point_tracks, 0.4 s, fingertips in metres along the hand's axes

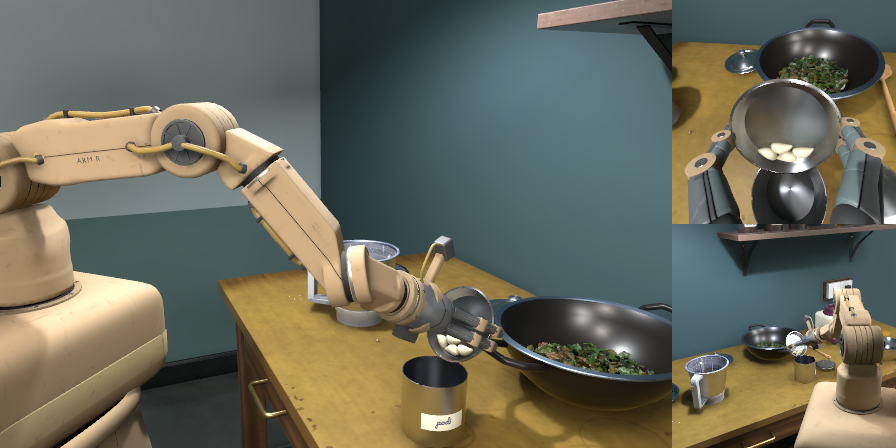R 167 133 724, 67 34 65, 62 22 -75, 88, tips 0 -53 122, 10 50 123, -10 49 123. Camera 1220, 0 -97 -24
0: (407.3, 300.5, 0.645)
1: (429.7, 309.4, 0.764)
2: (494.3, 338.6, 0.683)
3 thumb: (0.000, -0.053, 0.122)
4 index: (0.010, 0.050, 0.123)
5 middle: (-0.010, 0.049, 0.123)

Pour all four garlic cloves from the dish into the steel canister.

0: (386.3, 333.0, 0.634)
1: (424.7, 311.5, 0.746)
2: (480.6, 335.6, 0.676)
3 thumb: (0.000, -0.041, 0.124)
4 index: (0.010, 0.042, 0.124)
5 middle: (-0.010, 0.041, 0.124)
